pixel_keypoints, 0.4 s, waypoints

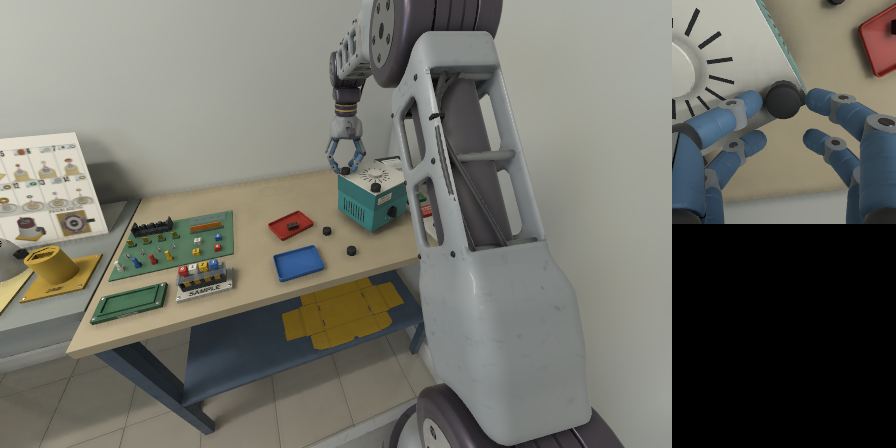R 26 -180 755, 0 78 62, -98 12 -15, 32, tips 18 -24 147, 18 24 147, -18 24 147, -18 -23 146. Base. Head -19 39. Camera 503, 0 -78 -63

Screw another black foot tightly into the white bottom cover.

R504354487507410505500418474t500500500i500501500m500499499r500500500
